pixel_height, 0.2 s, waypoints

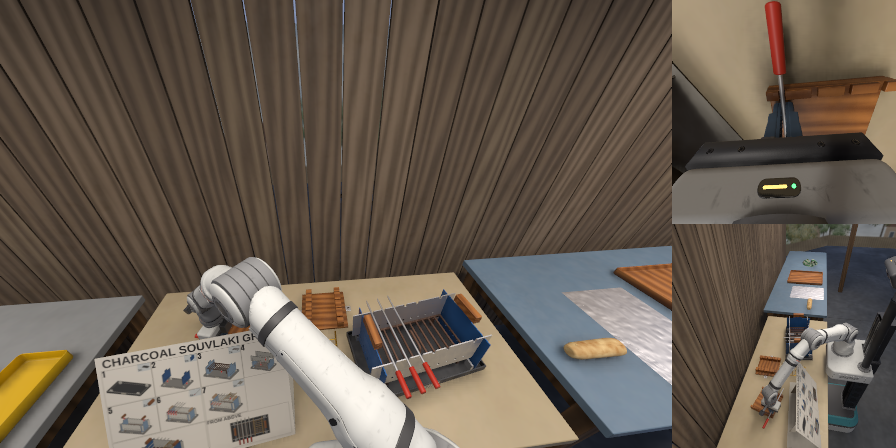R -395 772 446, 0 100 0, 16 0 99, 5. Base. Camera 800, 0 54 84, 100 0 0

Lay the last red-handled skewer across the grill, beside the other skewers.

R222337042500500500495 B500500500
